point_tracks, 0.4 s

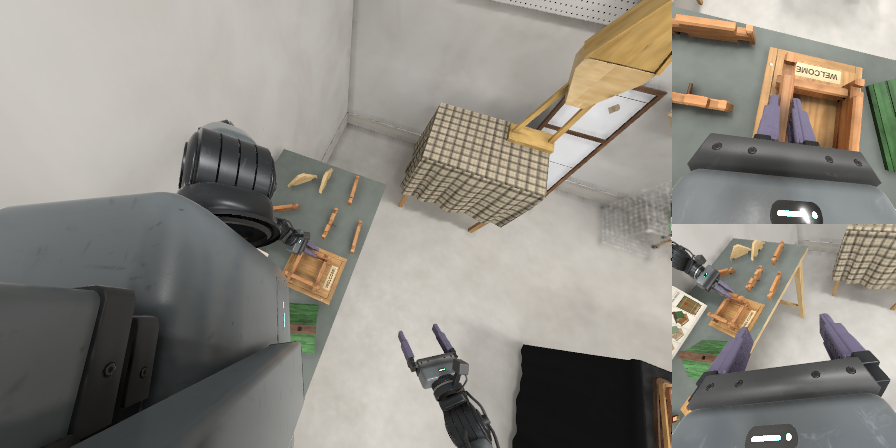R 237 313 640, -17 -53 83, 98 -14 11, 94. L -96 121 974, 60 49 63, -37 87 -33, 17. Base. Camera 1044, 0 -37 -93
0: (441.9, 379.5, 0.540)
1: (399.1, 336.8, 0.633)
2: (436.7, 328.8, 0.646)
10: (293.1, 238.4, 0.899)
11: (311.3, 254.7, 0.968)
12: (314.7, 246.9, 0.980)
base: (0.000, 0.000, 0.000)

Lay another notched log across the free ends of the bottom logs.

0: (441.9, 379.4, 0.540)
1: (399.1, 336.7, 0.633)
2: (436.7, 328.8, 0.646)
10: (293.0, 239.3, 0.900)
11: (311.8, 254.0, 0.971)
12: (313.7, 249.8, 0.978)
